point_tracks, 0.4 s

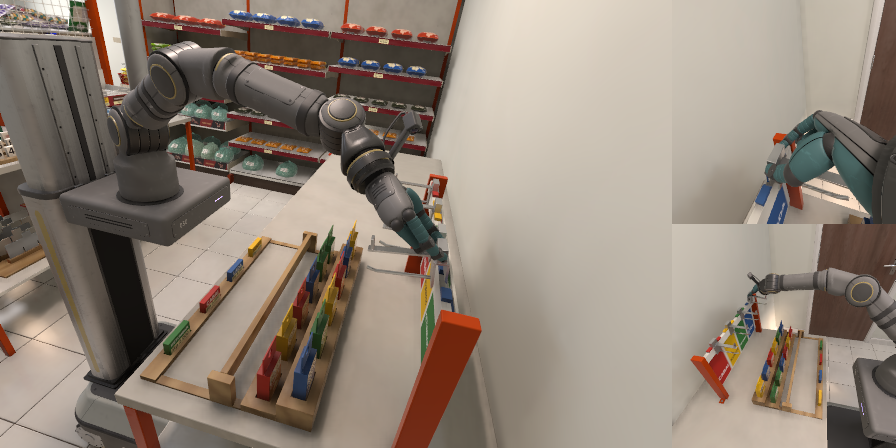R 127 28 397, 71 68 17, -22 45 -86, 15, tips 12 20 104, 12 57 105, 6 37 53. Base. Camera 1313, 11 -87 -48
0: (370.7, 177.7, 0.377)
1: (437.5, 239.1, 0.412)
2: (439.0, 253.5, 0.382)
3: (0.012, 0.020, 0.104)
4: (0.012, 0.057, 0.105)
5: (0.006, 0.037, 0.053)
base: (0.000, 0.000, 0.000)

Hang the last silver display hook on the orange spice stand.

0: (374.0, 177.7, 0.376)
1: (440.5, 242.5, 0.405)
2: (441.5, 250.7, 0.388)
3: (0.014, 0.036, 0.100)
4: (0.015, 0.042, 0.100)
